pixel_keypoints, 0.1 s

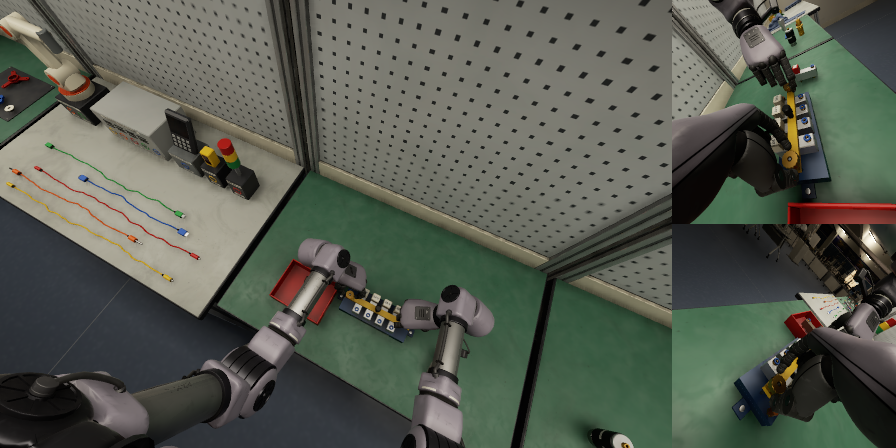R 207 290 860, -2 38 92, -99 -11 3, 17, tips 14 24 124, 22 69 125, 5 43 70, -11 40 62, -27 37 57. L 43 209 897, -4 55 83, -99 -14 4, 15, tips 15 -25 124, 22 -67 125, 5 -43 71, -11 -40 63, -27 -38 57. Base. Camera 1806, 0 -44 -90

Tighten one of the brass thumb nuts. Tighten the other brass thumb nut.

R586649496574644504565650496t501504500i499496500m500500504r500500504l500500503 L513569513508603497516599504t500495500i500503500m500499504r500499503l500500502
